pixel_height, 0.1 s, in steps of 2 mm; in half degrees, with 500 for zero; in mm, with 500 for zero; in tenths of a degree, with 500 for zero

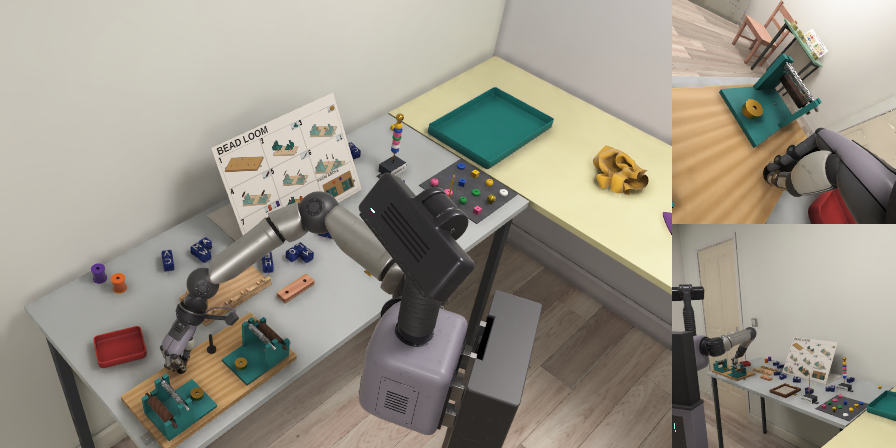R -254 1376 989, 0 100 0, -58 0 -82, 0, tips 12 32 105, 20 41 105, 5 47 106, -8 35 50. Base. Camera 2210, 4 68 73, 100 -7 0

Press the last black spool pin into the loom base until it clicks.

R181364417500500500504t500498500i500504501m500504500r500500500
